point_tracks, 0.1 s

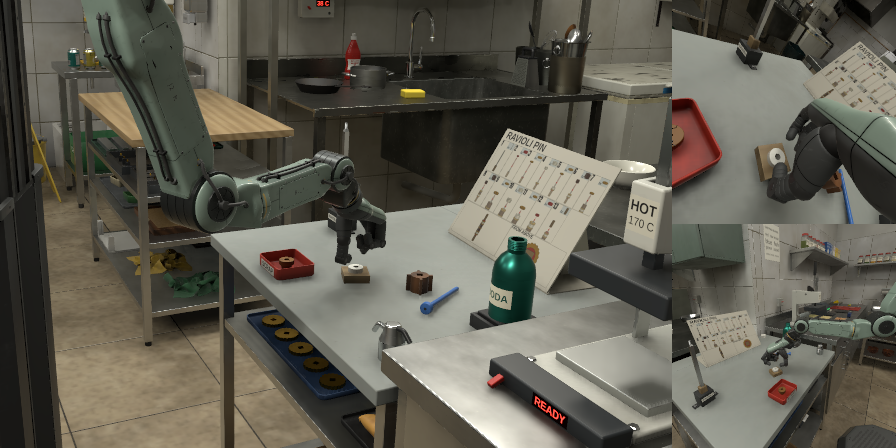R 44 75 1749, -1 94 35, 58 -28 77, 27, tips 22 24 129, 22 88 130, 8 53 90, -13 48 80. Base. Camera 663, 4 -95 -31
0: (356.6, 205.3, 1.707)
1: (349.3, 261.4, 1.731)
2: (361.5, 254.6, 1.767)
3: (0.022, 0.024, 0.129)
4: (0.022, 0.088, 0.130)
5: (0.008, 0.053, 0.090)
6: (-0.013, 0.048, 0.080)
base: (0.000, 0.000, 0.000)

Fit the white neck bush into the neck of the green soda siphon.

0: (357.0, 211.8, 1.711)
1: (349.6, 267.8, 1.735)
2: (361.9, 260.8, 1.771)
4: (0.022, 0.088, 0.131)
5: (0.008, 0.053, 0.089)
